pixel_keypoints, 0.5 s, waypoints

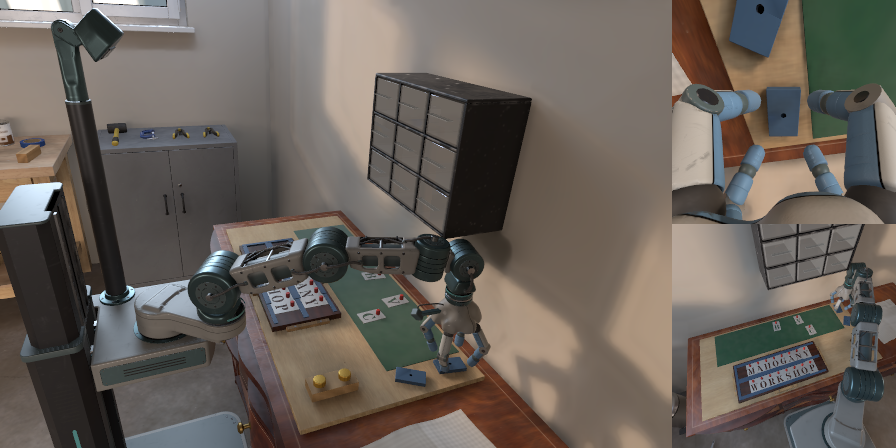R 278 307 1052, 4 89 46, 55 -40 74, 74, tips 0 -46 158, 46 0 157, 0 47 158, -46 0 157. Base. Camera 775, 4 -90 -43

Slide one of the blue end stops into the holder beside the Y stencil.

R617644511605723508620683512i500500500m500500500r500500500 B500500500
